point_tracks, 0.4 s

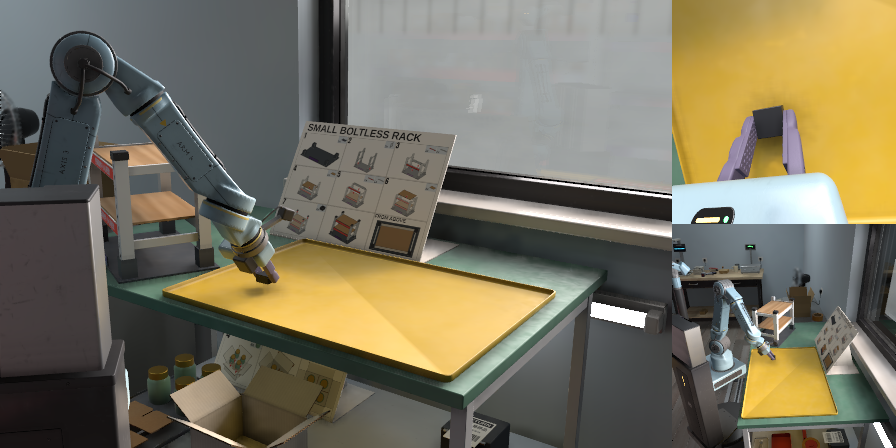R -124 99 1409, 34 67 66, 81 15 -57, 29. Base. Camera 492, 0 -97 -26
0: (243.8, 233.0, 1.330)
1: (260.6, 272.2, 1.423)
2: (279.9, 277.0, 1.395)
base: (0.000, 0.000, 0.000)

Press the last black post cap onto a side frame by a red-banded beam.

0: (236.5, 191.2, 1.323)
1: (250.9, 233.9, 1.415)
2: (268.3, 236.4, 1.397)
